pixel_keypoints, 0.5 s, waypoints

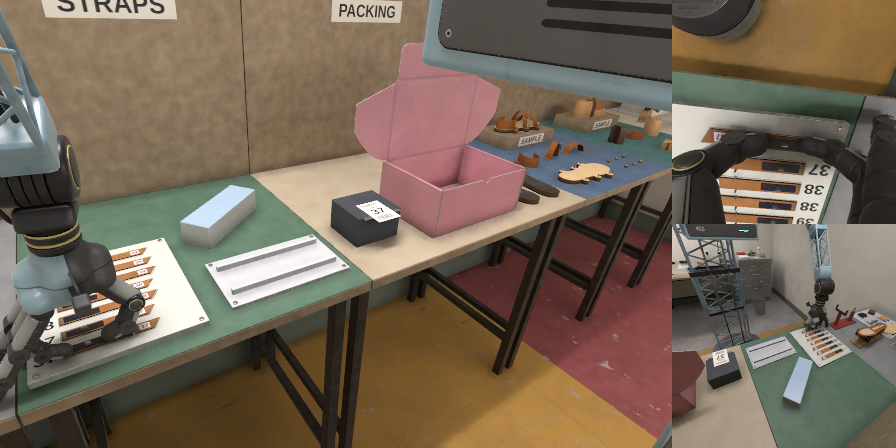R -368 180 620, -5 88 48, -79 26 -55, 38, tips 0 -31 158, 30 114 166, 0 30 160, -30 105 171. Base. Camera 496, 5 -87 -49

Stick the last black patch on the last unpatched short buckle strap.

R232579497279663503226692492t500493502i500511491m500506503r500518487 B500500500
